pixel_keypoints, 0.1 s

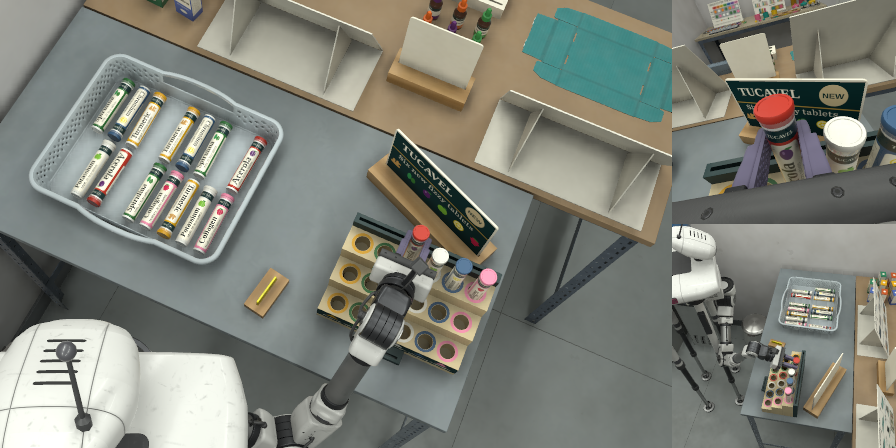R 158 34 1498, 35 -65 68, 91 40 -9, 28. Base. Camera 2494, 7 -37 -93

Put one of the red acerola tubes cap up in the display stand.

R558603510572531503582537505
